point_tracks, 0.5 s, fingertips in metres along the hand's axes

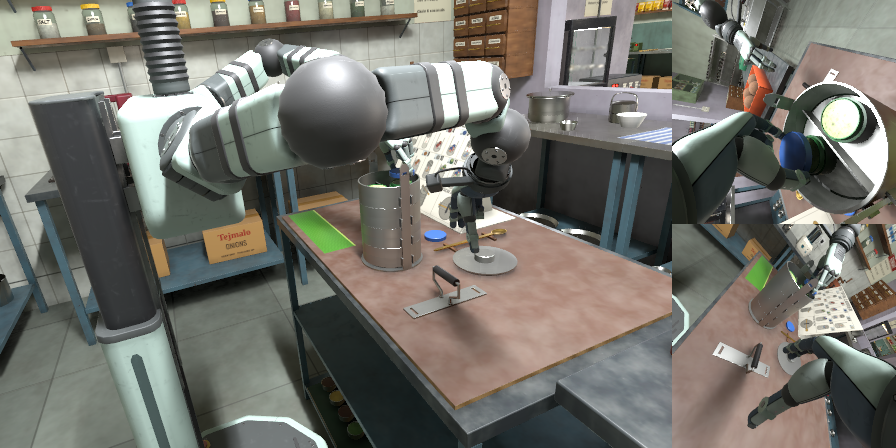R 210 16 692, 10 92 38, 0 -38 92, 81, tips 13 -10 103, 20 89 104, 5 90 105, -8 34 55. L 149 -124 974, 33 82 46, -46 -29 84, 34, tips 12 -7 105, 12 -70 105, 5 -38 52, -8 -36 47. Base. Camera 1268, -9 -92 -37
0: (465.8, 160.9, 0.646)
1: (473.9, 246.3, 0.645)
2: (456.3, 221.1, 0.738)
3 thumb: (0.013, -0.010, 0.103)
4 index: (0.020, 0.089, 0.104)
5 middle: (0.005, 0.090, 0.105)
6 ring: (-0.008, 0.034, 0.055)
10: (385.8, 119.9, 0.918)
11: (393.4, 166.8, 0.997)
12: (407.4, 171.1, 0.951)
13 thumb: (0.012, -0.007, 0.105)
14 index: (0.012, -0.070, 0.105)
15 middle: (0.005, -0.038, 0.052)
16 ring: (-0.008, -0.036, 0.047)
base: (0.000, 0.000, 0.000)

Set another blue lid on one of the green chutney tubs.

0: (466.0, 161.0, 0.646)
1: (474.1, 246.4, 0.645)
2: (456.5, 221.2, 0.738)
3 thumb: (0.013, -0.011, 0.103)
10: (385.5, 126.6, 0.925)
11: (394.8, 173.4, 0.997)
12: (404.6, 176.8, 0.964)
13 thumb: (0.012, -0.025, 0.103)
14 index: (0.014, -0.051, 0.103)
15 middle: (0.005, -0.038, 0.053)
